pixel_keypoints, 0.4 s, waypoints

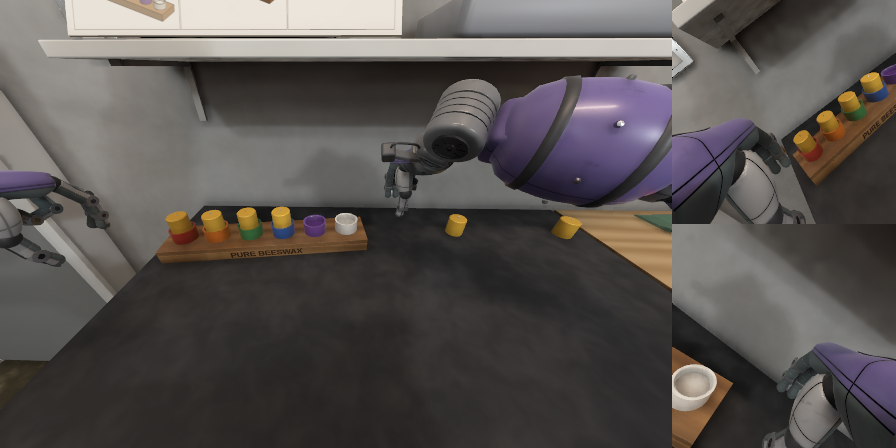R 128 -49 478, -1 73 68, -5 -68 73, 49, tips 15 15 125, 24 79 125, 7 79 125, -10 41 66. L -374 20 322, 2 68 73, -9 73 -68, 52, tips 15 -13 124, 24 -80 125, 6 -80 126, -10 -40 66. Base. Head 0 35. Camera 333, 0 -82 -57

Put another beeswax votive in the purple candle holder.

R648404587632493567618462571t500500500i500500500m500501500r500500500 L145410501219548506260494496i500501500m500500500r500500499 B500500500
